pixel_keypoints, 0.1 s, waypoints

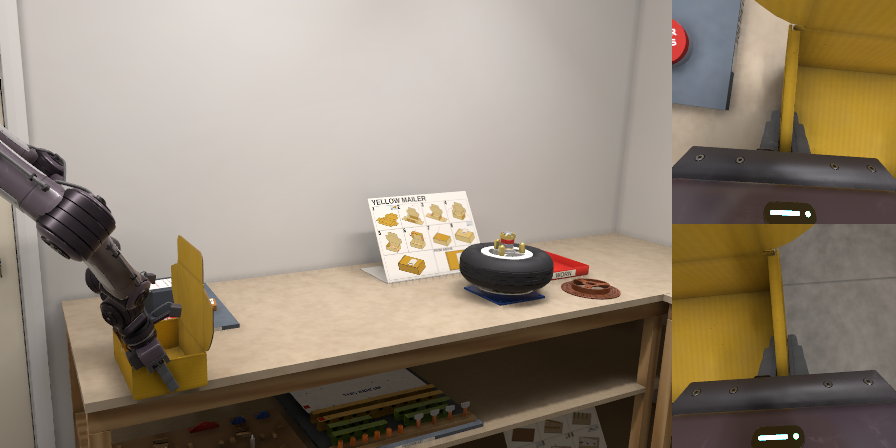R -354 343 1402, 38 84 39, 46 19 -87, 9. L -463 297 1604, 38 84 40, 47 20 -86, 9. Base. Camera 664, 1 -98 -22

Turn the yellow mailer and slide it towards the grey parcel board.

R307673499334732498337739502 L288623500314681502312677498 B501509488
